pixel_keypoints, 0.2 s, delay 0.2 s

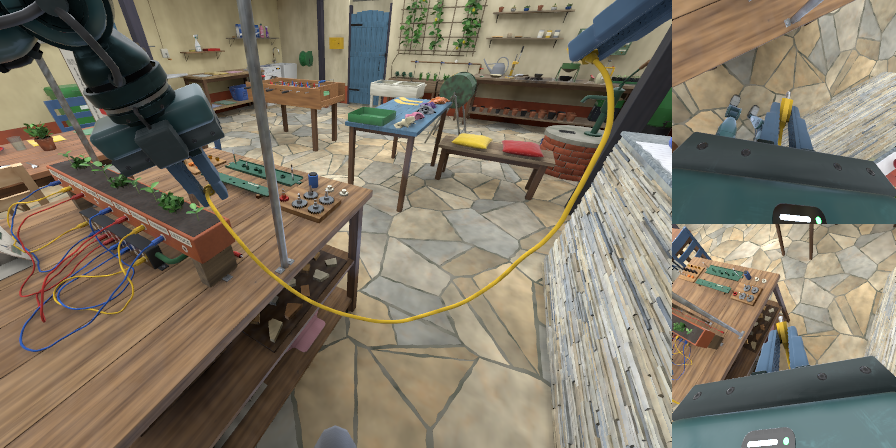R 261 -181 266, -7 9 99, 100 -1 7, 13. L -169 -42 357, 19 62 76, 89 -44 13, 13. Base. Head 0 35. Camera 581, 0 -82 -58

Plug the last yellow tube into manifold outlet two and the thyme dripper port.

R883238727741393613758393605 L174307275293440377276444388 B500500500
